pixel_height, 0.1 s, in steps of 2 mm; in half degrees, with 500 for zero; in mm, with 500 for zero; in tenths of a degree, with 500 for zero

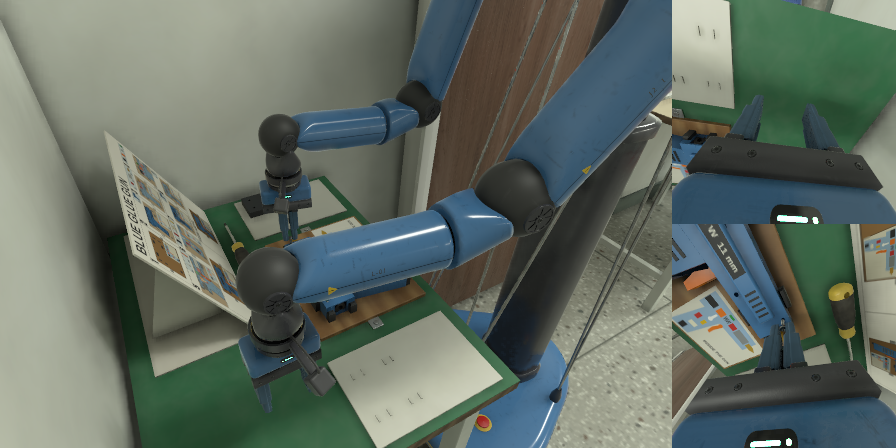R -103 573 695, 0 100 0, -97 0 -22, 8. L -76 570 335, 0 100 0, -88 0 -47, 56. Base. Camera 1432, -1 62 78, 100 1 0

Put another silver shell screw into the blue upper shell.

R288232429500500500492 L286389431 B500500500
